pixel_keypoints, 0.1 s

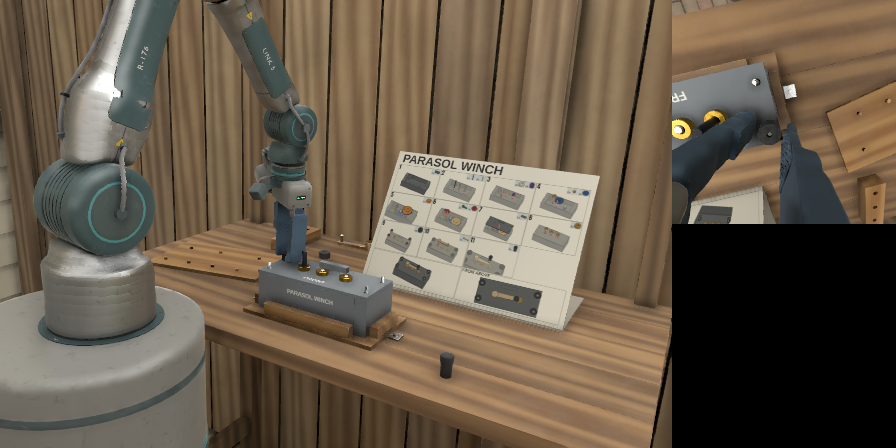R -100 50 1175, -7 94 34, -48 -33 81, 36. Base. Camera 465, 4 -96 -27

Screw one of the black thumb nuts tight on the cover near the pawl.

R450449498457543504435532488
